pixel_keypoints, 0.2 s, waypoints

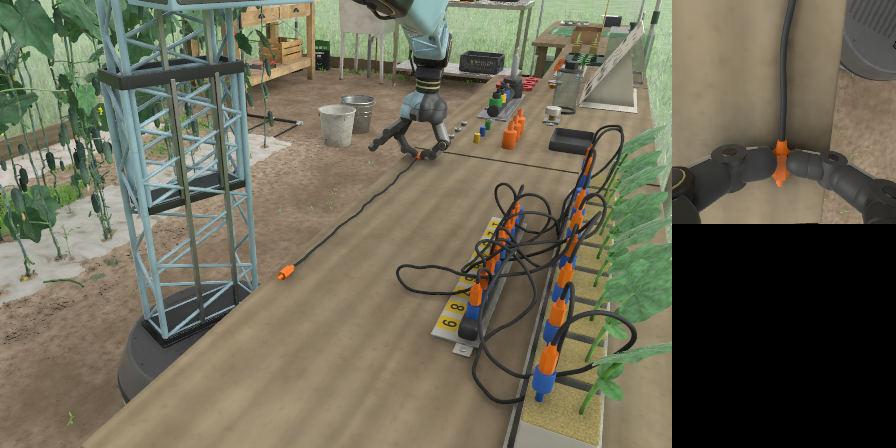R 218 -180 1431, -6 88 48, -88 -27 39, 6, tips 0 -18 158, 30 120 161, 0 12 160, -30 120 161. Base. Camera 495, 1 -89 -45

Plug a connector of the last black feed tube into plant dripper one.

R586328497584394499577392496t500503498i500497502m500494497r500499501 B500500500
